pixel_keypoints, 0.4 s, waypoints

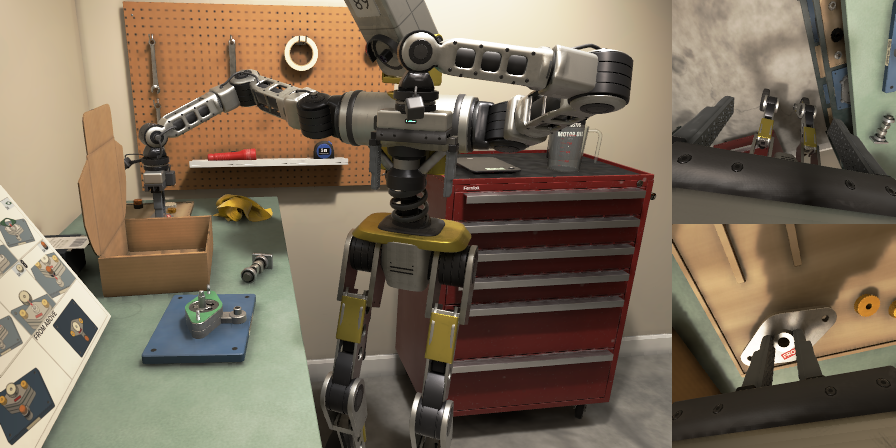R -477 -31 1432, -1 95 31, -13 -31 94, 23. L 123 -64 866, -1 95 31, -93 -13 36, 110. Base. Camera 472, 1 -95 -31

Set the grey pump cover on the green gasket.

R320379446322451450325446445 L577330500 B500500500
